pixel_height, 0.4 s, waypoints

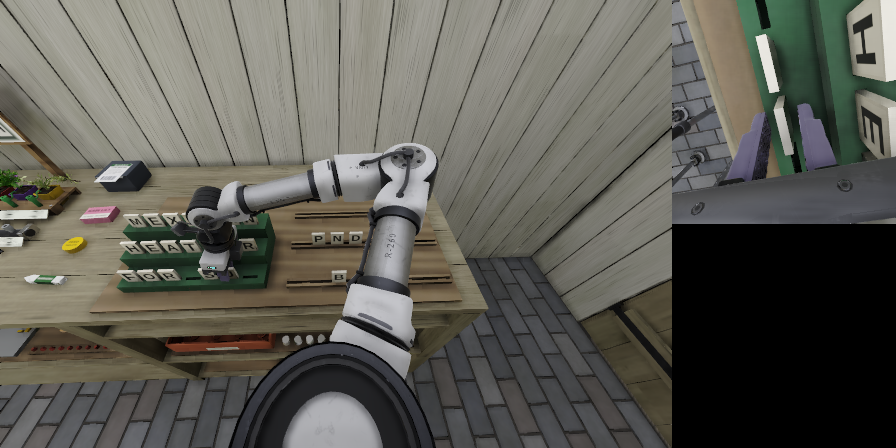R -281 522 312, -20 98 -1, -4 0 100, 26. Base. Camera 596, 0 74 67, 100 0 0

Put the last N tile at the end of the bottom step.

R231253131
